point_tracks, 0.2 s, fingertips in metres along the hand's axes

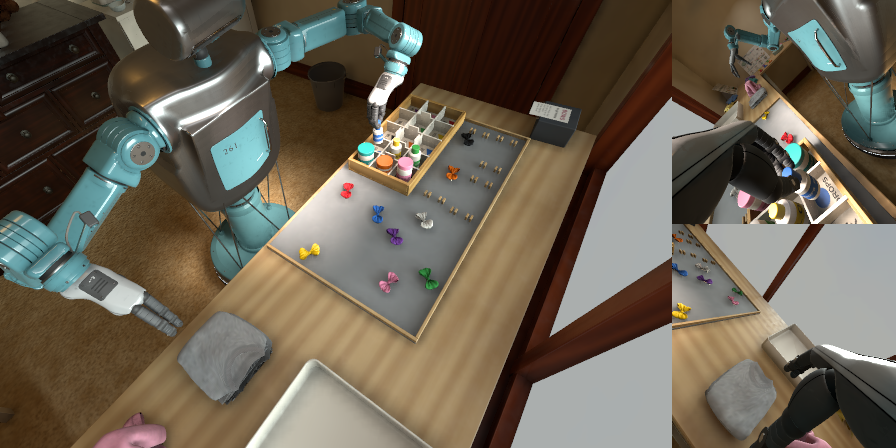R -339 161 593, 7 59 81, 90 31 -31, 96, tips 15 -12 123, 21 106 124, 4 106 125. L 126 -312 983, 7 59 81, 58 -68 45, 10, tips 15 -34 124, 21 -59 126, 4 -58 125. Base. Camera 763, -7 -59 -81
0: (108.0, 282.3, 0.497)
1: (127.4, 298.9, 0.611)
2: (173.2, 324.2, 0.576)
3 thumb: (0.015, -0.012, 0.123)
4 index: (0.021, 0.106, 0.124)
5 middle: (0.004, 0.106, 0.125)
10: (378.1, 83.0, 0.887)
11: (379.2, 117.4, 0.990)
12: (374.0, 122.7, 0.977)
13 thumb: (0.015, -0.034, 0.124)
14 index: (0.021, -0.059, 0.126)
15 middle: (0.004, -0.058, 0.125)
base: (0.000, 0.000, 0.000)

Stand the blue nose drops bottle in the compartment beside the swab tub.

0: (107.9, 282.2, 0.496)
1: (127.3, 298.8, 0.611)
2: (173.2, 324.1, 0.575)
10: (378.1, 83.8, 0.888)
11: (378.3, 118.8, 0.990)
12: (374.9, 122.4, 0.981)
13 thumb: (0.017, -0.048, 0.120)
14 index: (0.020, -0.050, 0.123)
15 middle: (0.004, -0.054, 0.123)
